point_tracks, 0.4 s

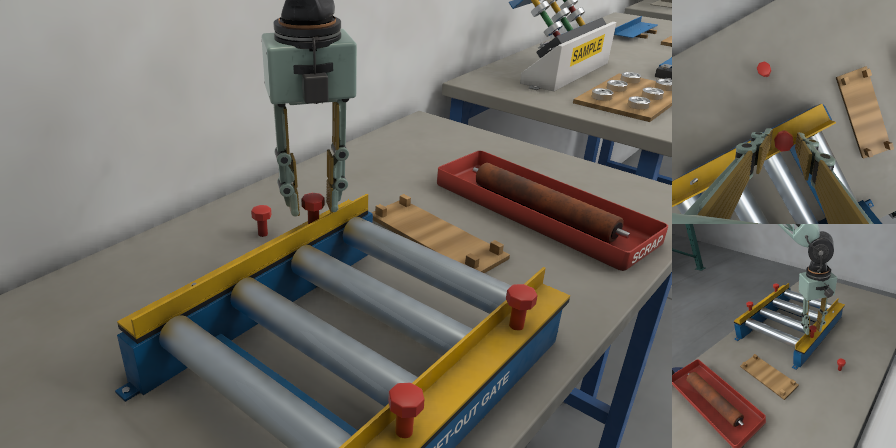R -35 -44 982, 1 86 51, 98 -11 17, 47. Base. Camera 611, -1 -86 -51
0: (309.6, 120.6, 0.921)
1: (290.3, 196.6, 0.976)
2: (333.3, 192.1, 0.988)
base: (0.000, 0.000, 0.000)

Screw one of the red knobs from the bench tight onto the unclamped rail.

0: (310.0, 120.5, 0.921)
1: (297.3, 202.4, 0.960)
2: (326.1, 186.4, 1.004)
